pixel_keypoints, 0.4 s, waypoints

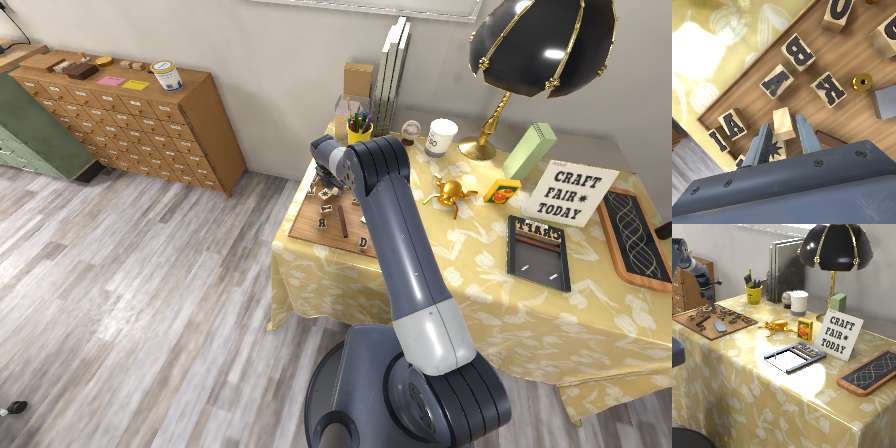R 2 -128 931, 15 38 91, 76 54 -36, 36. Base. Camera 751, 0 -56 -83

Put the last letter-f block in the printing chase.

R495422513495443511507454511 B500500500
